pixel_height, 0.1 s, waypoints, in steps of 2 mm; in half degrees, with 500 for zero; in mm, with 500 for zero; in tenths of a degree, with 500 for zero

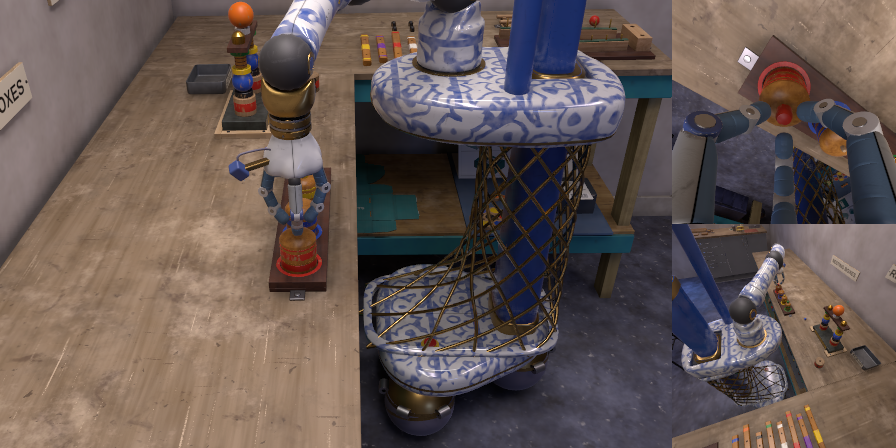R -73 573 885, 0 100 0, -9 0 100, 28, tips 0 -22 146, 19 11 146, -19 11 146. Base. Camera 1517, -1 55 83, 100 2 0

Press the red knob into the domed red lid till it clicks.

R296214476500500500501t500500500i500500500m500500500 B500500500
